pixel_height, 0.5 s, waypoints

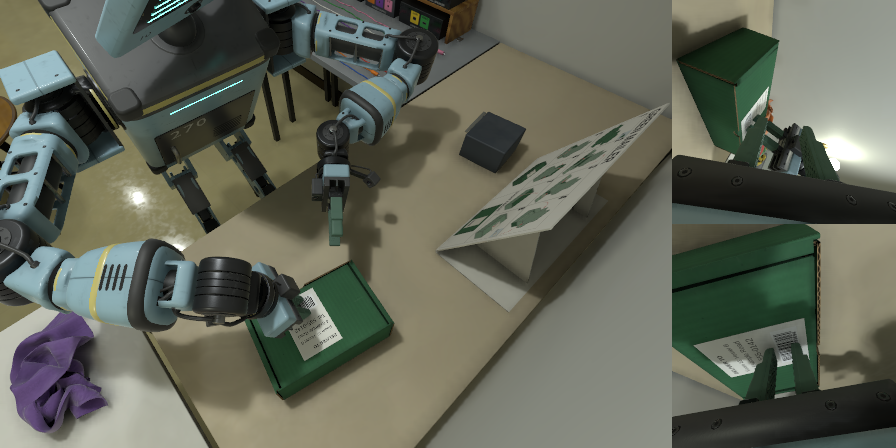R -85 624 240, 37 90 21, -50 1 87, 19. L -17 563 356, 2 19 -98, 12 -98 -18, 40. Base. Camera 714, -3 83 56, 100 3 0

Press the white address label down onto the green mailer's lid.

R262309140500500501531 L335235150500500500500 B500500500
